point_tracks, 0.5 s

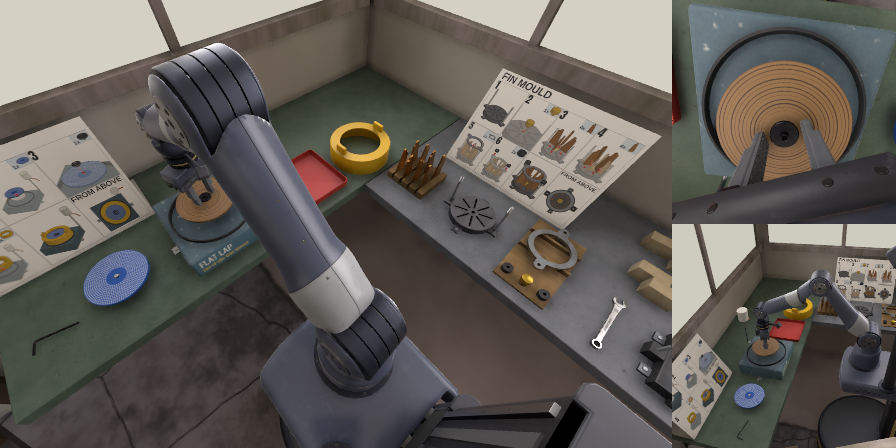R -347 -77 753, -1 57 82, -43 74 -52, 39. Base. Camera 714, 0 -57 -82
0: (183.0, 159.3, 0.654)
1: (210.0, 185.9, 0.769)
2: (194.9, 201.6, 0.738)
base: (0.000, 0.000, 0.000)

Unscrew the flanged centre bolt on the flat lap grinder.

0: (182.7, 159.3, 0.654)
1: (205.1, 191.0, 0.758)
2: (199.6, 196.3, 0.748)
